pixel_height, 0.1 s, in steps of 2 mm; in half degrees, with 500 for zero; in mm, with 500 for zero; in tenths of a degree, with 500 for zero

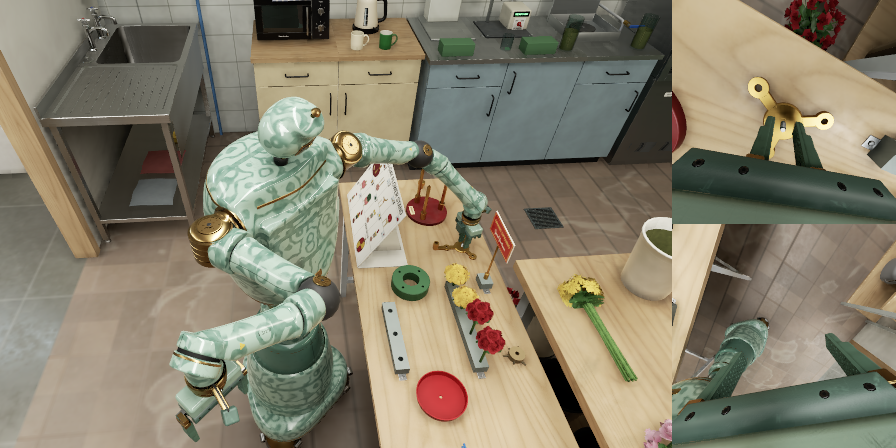R -207 876 382, 0 100 0, -64 0 -77, 110. L 525 1286 1230, 2 100 2, 32 1 -95, 26. Base. Camera 2118, 1 70 72, 100 -2 0

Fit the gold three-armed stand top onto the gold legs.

R218409621 L462242412500500500500 B500500500
